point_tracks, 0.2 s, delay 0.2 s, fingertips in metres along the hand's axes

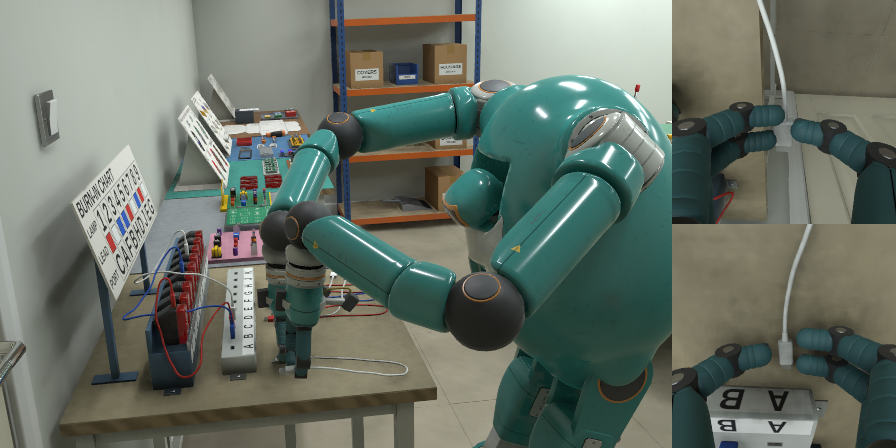R -90 238 1240, 1 96 27, 25 26 -93, 18, tips 0 -18 129, 12 17 131, -12 17 130. L -58 226 1067, -8 96 27, 12 28 -95, 7, tips 0 14 129, 12 -8 130, -12 -13 131. Base. Camera 587, -4 -96 -29
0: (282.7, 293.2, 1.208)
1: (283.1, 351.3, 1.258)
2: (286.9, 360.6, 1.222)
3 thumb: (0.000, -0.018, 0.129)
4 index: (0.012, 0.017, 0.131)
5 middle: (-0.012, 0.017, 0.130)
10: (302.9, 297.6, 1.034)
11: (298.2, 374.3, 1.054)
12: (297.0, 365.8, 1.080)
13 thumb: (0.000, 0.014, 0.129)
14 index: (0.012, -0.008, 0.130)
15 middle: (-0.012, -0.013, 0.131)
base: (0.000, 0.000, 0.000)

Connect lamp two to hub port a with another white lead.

0: (282.8, 298.4, 1.210)
1: (283.1, 356.2, 1.261)
2: (286.9, 365.6, 1.225)
4 index: (0.012, 0.017, 0.130)
5 middle: (-0.012, 0.017, 0.131)
10: (302.9, 297.6, 1.034)
11: (298.0, 373.2, 1.057)
12: (297.2, 366.9, 1.076)
13 thumb: (0.000, 0.000, 0.120)
14 index: (0.012, 0.003, 0.124)
15 middle: (-0.012, 0.000, 0.124)
